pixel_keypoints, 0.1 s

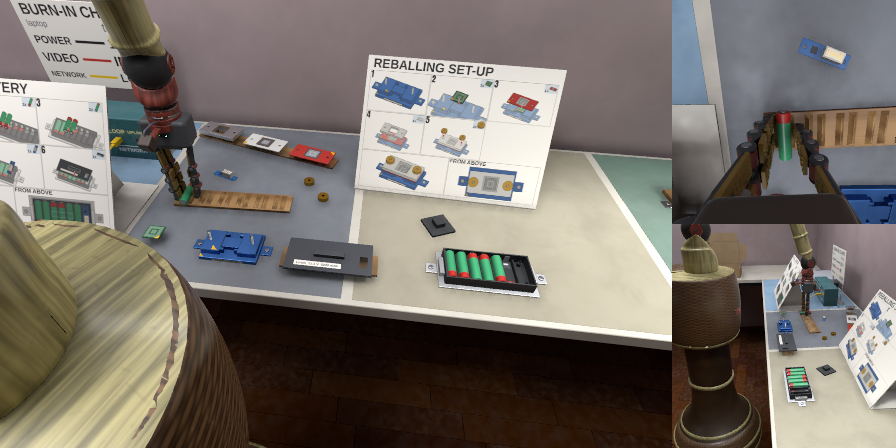R -338 -81 861, -2 73 68, 100 7 -5, 26. Base. Camera 569, 2 -73 -69

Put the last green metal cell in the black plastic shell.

R337377501348446500357447502 B500500500
